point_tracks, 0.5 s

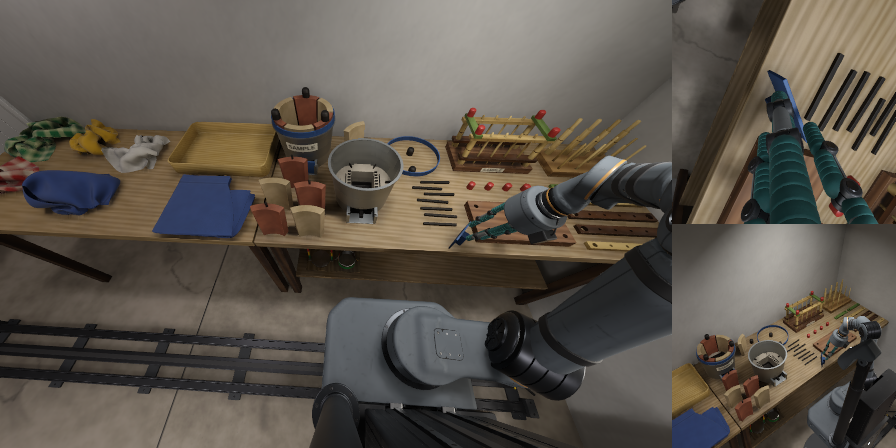R 417 25 665, -20 33 92, -90 -43 -4, 39. Base. Camera 675, 0 -54 -84
0: (513.3, 217.3, 0.554)
1: (484.3, 235.8, 0.666)
2: (466.9, 227.3, 0.663)
base: (0.000, 0.000, 0.000)

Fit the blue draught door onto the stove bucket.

0: (518.7, 222.4, 0.572)
1: (488.0, 242.8, 0.679)
2: (473.4, 228.8, 0.685)
